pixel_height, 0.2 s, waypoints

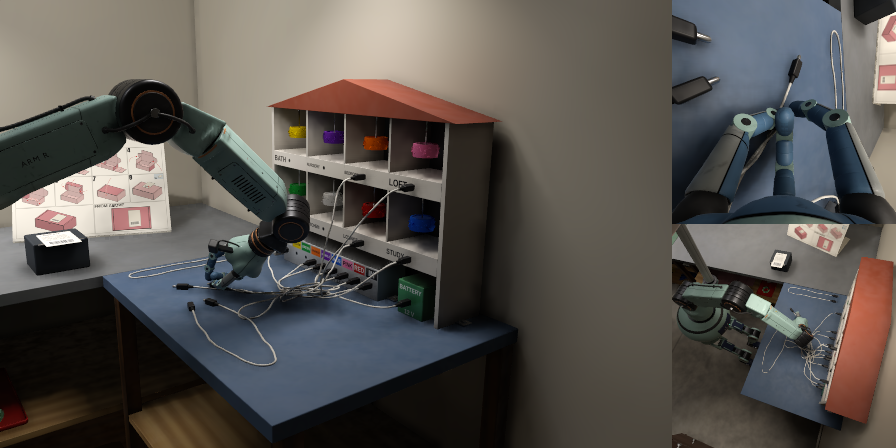R -256 434 1208, -68 65 33, 8 -38 92, 7, tips 0 3 139, 14 7 147, 14 -8 121. Base. Camera 454, 0 24 97, 100 -1 0

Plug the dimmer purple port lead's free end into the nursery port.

R214280021500500500499t500482507i501501500m475513523 B500500500
